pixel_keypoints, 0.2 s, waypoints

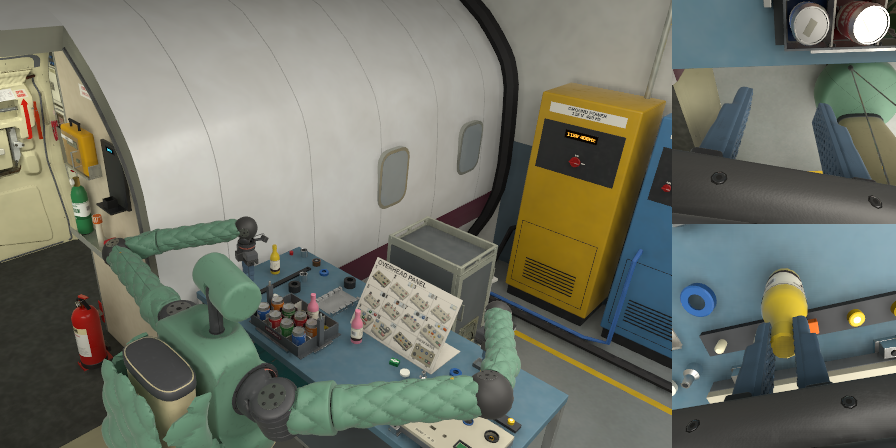R 529 483 1953, -3 89 46, 70 34 -62, 16. L -347 200 2226, -3 89 46, 50 41 -76, 50. Base. Camera 1447, 3 -89 -46

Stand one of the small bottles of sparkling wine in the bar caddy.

R655662499647701496652705501 L411534500415580500409567500 B500500500
